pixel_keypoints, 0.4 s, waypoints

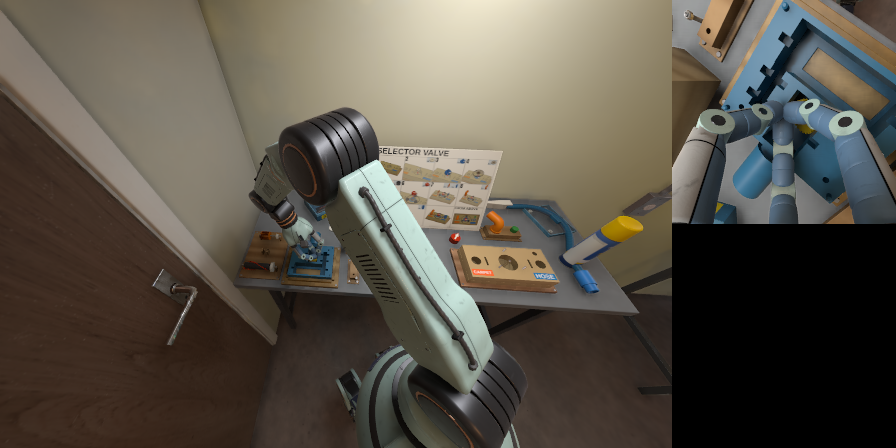R -69 97 740, 45 69 57, -89 30 34, 0, tips 0 -9 145, 6 4 145, -6 3 144. Base. Camera 690, 0 -63 -78

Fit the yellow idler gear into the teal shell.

R463501480482544472472545479t500493501i507504501m493505502 B500500500
